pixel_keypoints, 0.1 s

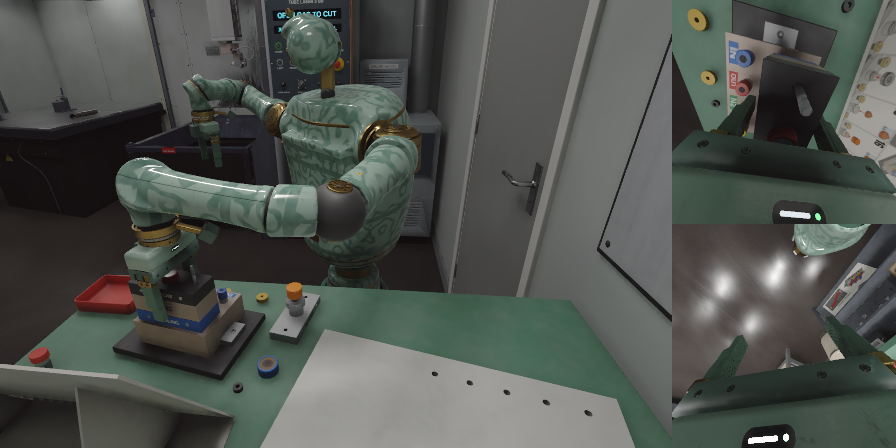R -402 -210 1152, 2 90 44, 61 34 -71, 110. L -280 132 630, 3 90 44, -30 43 -85, 76. Base. Camera 497, -2 -90 -44

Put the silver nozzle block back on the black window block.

R369345500 L324512491320627491358579492 B500500500
